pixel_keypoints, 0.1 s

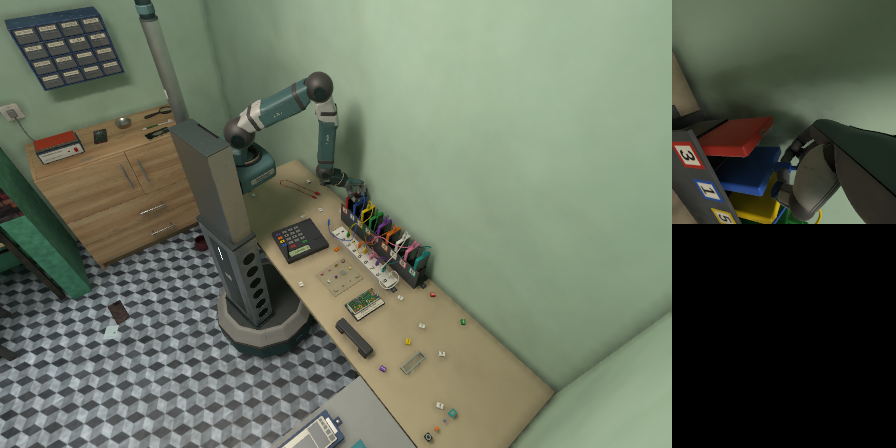R 116 -102 1583, 40 86 31, 76 -50 41, 0, tips 16 37 106, 18 59 109, 6 45 63. Base. Camera 1249, 1 -69 -73

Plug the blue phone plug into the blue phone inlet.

R514430503523467503526464503t505523484i505476481m500500500 B500500500
